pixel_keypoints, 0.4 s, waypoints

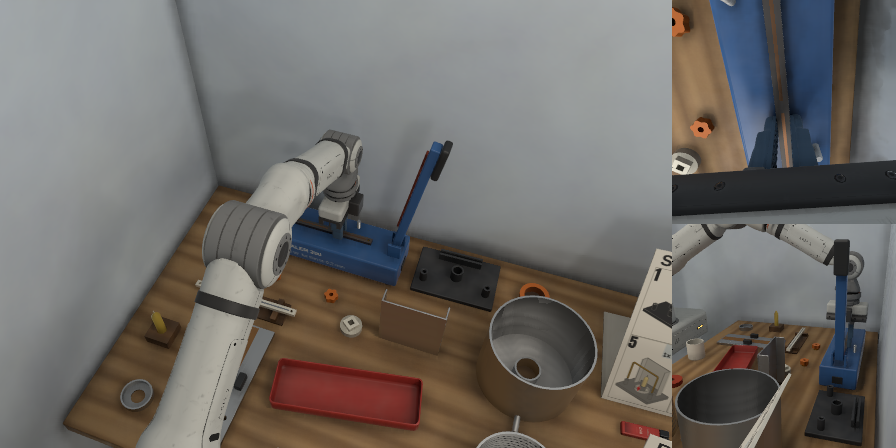R 8 12 1263, 1 64 77, 36 -72 59, 12. Camera 1062, -1 -64 -77

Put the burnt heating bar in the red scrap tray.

R504431471502498476505487471
